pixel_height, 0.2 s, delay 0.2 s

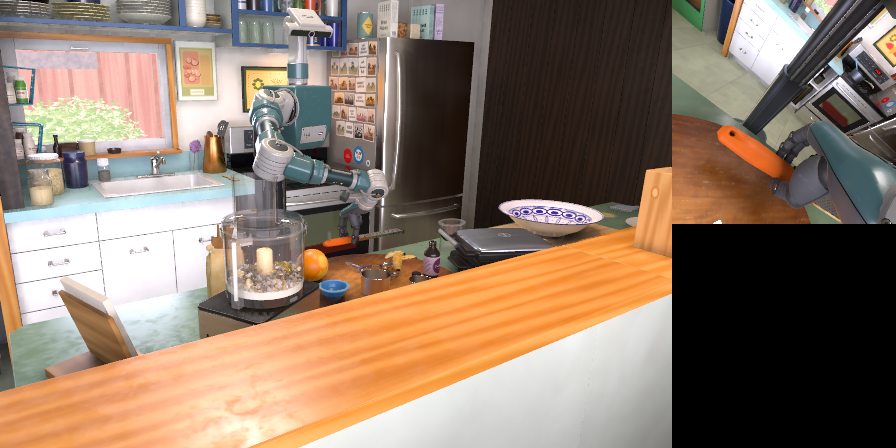R 50 515 1641, 0 100 1, -58 0 82, 23, tips 15 27 124, 24 65 125, 7 65 125, -10 43 56, -22 41 51. Base. Camera 612, 0 27 96, 100 -1 0

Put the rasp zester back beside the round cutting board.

R348250055500500500485t501515496i499492498m500493497r500499501l501499501
